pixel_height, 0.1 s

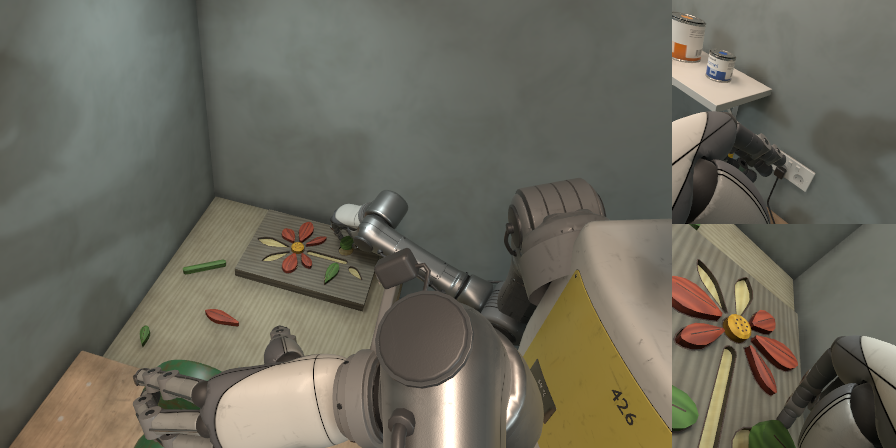R 113 971 960, 13 97 21, -79 -3 61, 18, tips 14 26 134, 16 72 135, 7 48 68, -12 47 60. L -69 410 251, -43 60 68, 84 0 54, 104, tips 9 10 133, 25 -112 135, 6 -113 135, -11 -113 131. Camera 1039, 6 69 72, 100 -9 0

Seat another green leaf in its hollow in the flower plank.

R346240065499500499485t499512497i502489497m500500500r500500500 L218356629500500500500
